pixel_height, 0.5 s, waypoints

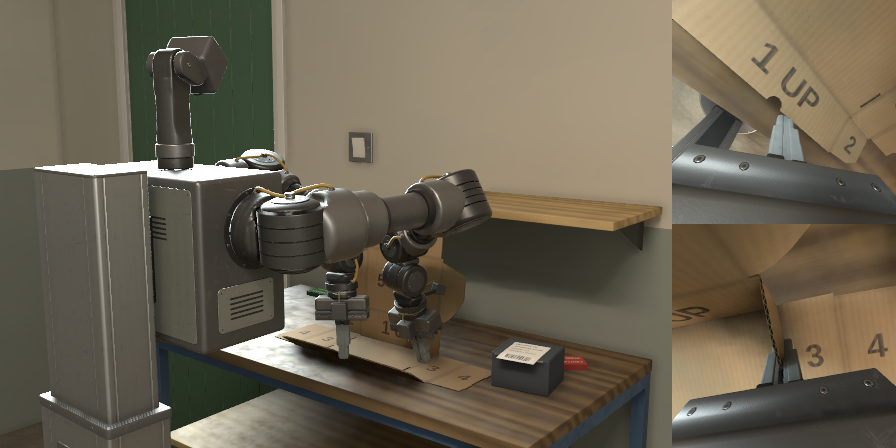R 191 581 1672, 23 94 27, 76 0 -65, 3. L 13 550 1612, 3 99 -11, 98 -5 -18, 0. Base. Camera 598, 0 17 99, 100 1 0

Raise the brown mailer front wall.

R422364000498499501501 L348345058498499495501 B500500500
